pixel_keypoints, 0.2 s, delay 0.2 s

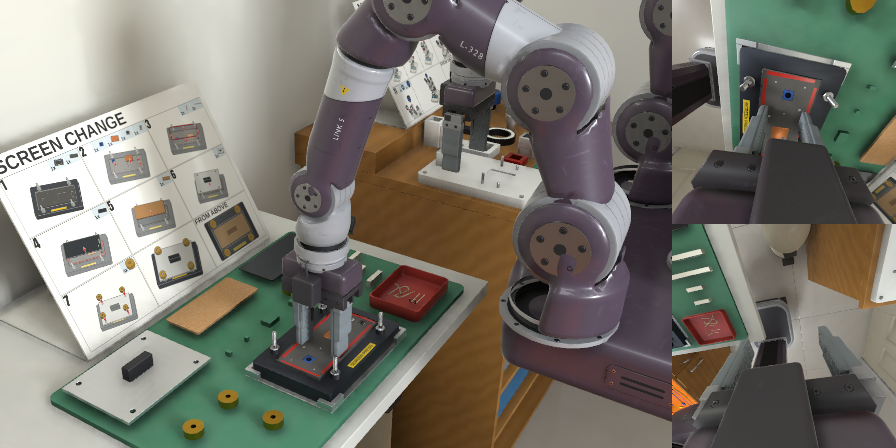R 212 -116 1307, 0 88 47, 54 -39 75, 94. L -19 153 1069, -1 89 46, -85 -25 47, 45. Base. Camera 682, 1 -88 -47

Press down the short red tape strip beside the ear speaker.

R633287500 L497535520 B500500500
